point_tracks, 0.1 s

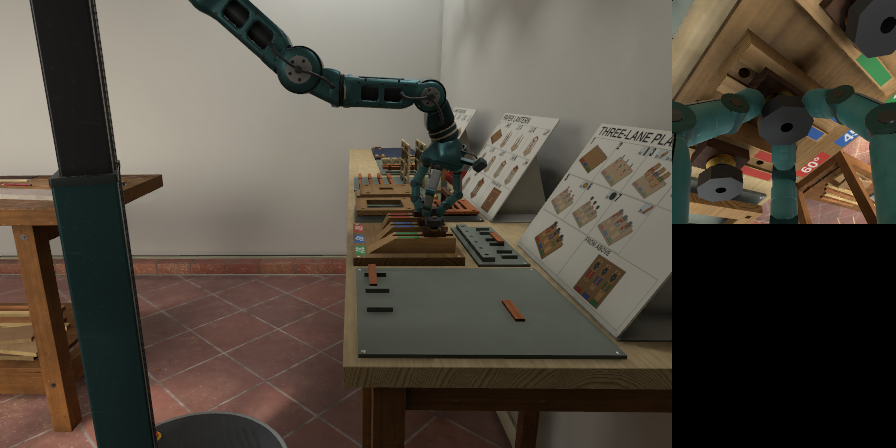R 204 -33 1021, -23 95 22, -96 -18 -22, 31, tips 0 -24 152, 20 12 152, -21 12 152. Base. Camera 321, -1 -96 -26
0: (443.3, 154.3, 0.995)
1: (438.6, 210.1, 1.027)
2: (417.3, 205.7, 1.016)
3: (0.000, -0.024, 0.152)
4: (0.020, 0.012, 0.152)
5: (-0.021, 0.012, 0.152)
base: (0.000, 0.000, 0.000)

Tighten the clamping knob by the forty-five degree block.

0: (443.7, 153.8, 0.995)
1: (436.2, 209.0, 1.026)
2: (420.6, 205.8, 1.017)
3: (0.000, -0.025, 0.152)
4: (0.019, 0.012, 0.152)
5: (-0.020, 0.012, 0.152)
